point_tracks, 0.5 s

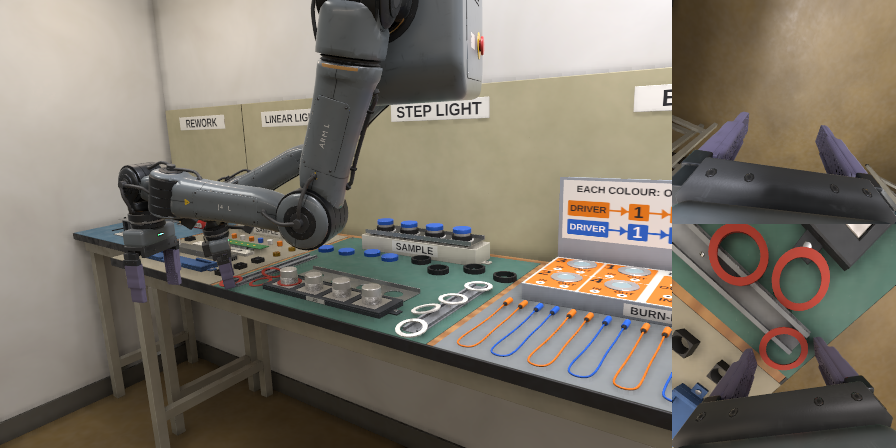R -295 148 1452, 18 93 31, 22 27 -94, 80. L -352 124 1038, 6 98 21, -35 22 -91, 94. Base. Camera 450, -6 -98 -21
0: (217.1, 236.6, 1.414)
1: (227.5, 270.5, 1.498)
2: (228.5, 283.8, 1.405)
10: (148.0, 226.5, 1.012)
11: (136.2, 295.8, 0.986)
12: (174.5, 276.8, 1.090)
base: (0.000, 0.000, 0.000)

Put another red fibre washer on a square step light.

0: (217.1, 237.0, 1.414)
1: (227.5, 272.2, 1.489)
2: (228.3, 282.7, 1.414)
10: (148.0, 226.4, 1.012)
11: (136.2, 295.8, 0.986)
12: (174.5, 276.7, 1.089)
